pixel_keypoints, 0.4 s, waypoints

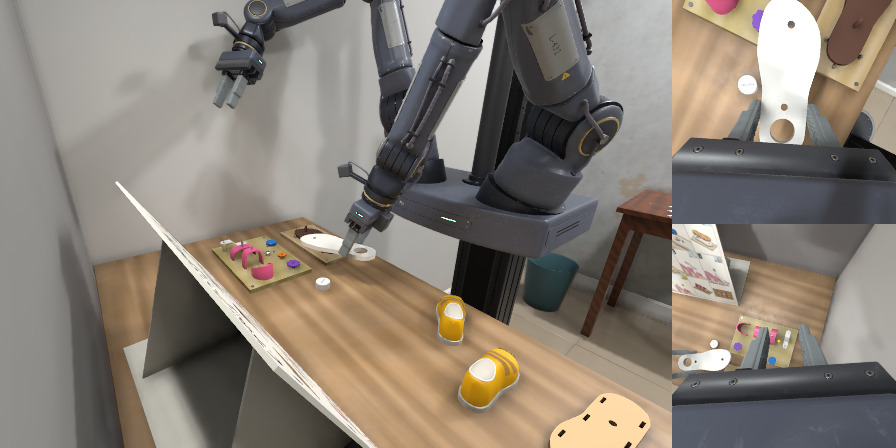R -255 -283 753, -33 93 -16, -84 -21 50, 35. L 35 47 721, -37 77 53, 53 -29 80, 55. Base. Camera 1173, 2 -93 -37

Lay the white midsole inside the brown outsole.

R408250500 L512460537508515534485525567
